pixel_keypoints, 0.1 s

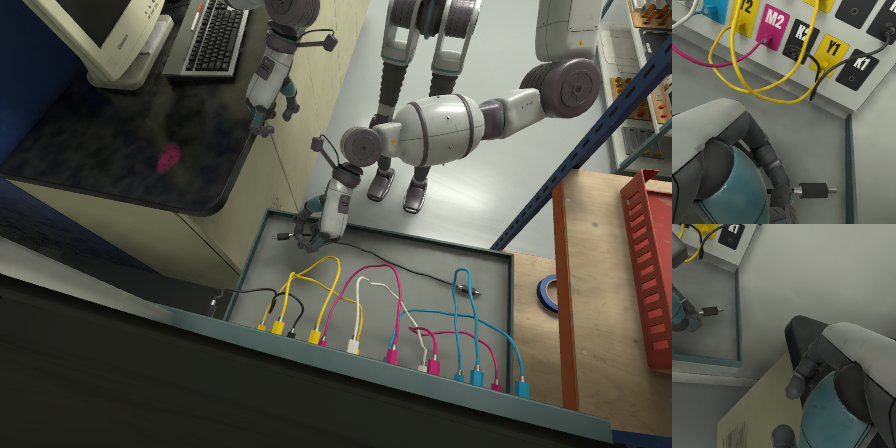R -137 -235 789, 5 44 89, -69 66 -29, 17, tips 24 32 133, 25 85 135, 8 54 93. L -89 30 774, -72 42 55, -28 -90 33, 0, tips 26 -48 133, 28 -65 136, 9 -56 78. Base. Camera 1539, -7 -46 -88

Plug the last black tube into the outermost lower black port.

R430291502448346502436360502t500500500i500500500m500500500 L494475495453504487457519488t502478487i505522483m500500499 B500500500
